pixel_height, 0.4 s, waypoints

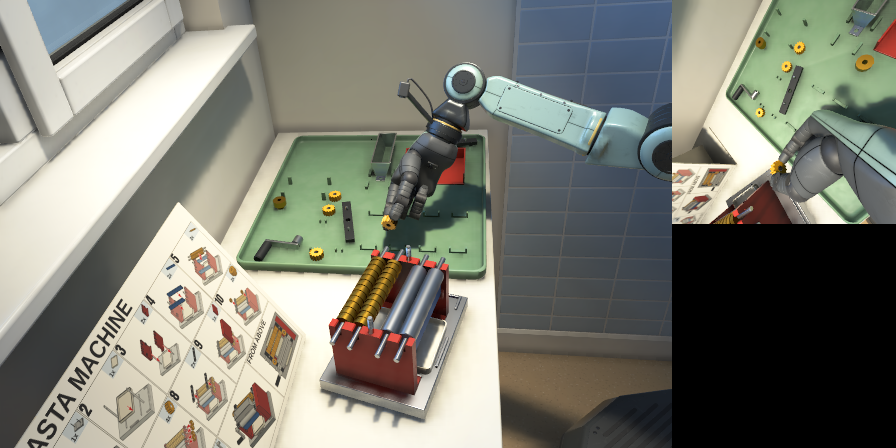R 30 616 851, -40 31 -86, -31 84 44, 8, tips 20 37 149, 21 74 150, 8 54 75, -14 51 68. Base. Camera 720, -7 59 81, 99 11 0

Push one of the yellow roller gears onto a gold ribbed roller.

R394233113470500514492t501517495i503483494m500499501r500500500
